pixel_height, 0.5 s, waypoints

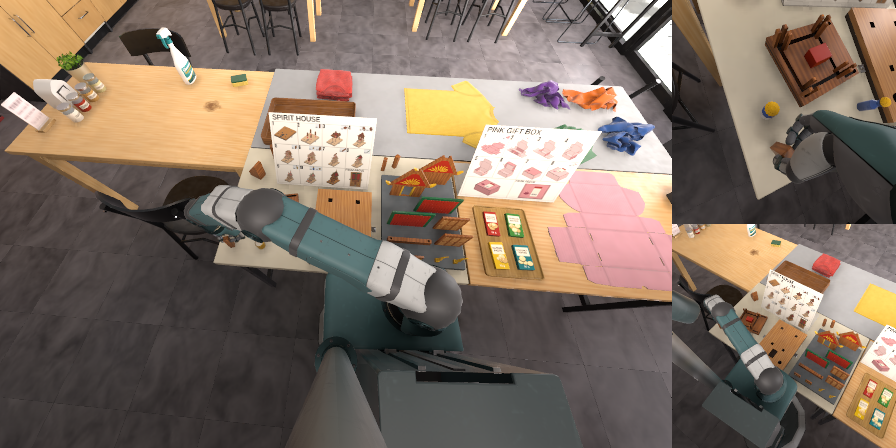R -432 811 305, -54 80 -26, 72 60 34, 9, tips 17 47 120, 23 70 97, 5 72 104. Base. Head 1 65. Camera 856, 0 91 42, 100 0 0

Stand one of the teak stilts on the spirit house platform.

R220238065500500500491t502518490i500498500m500498500
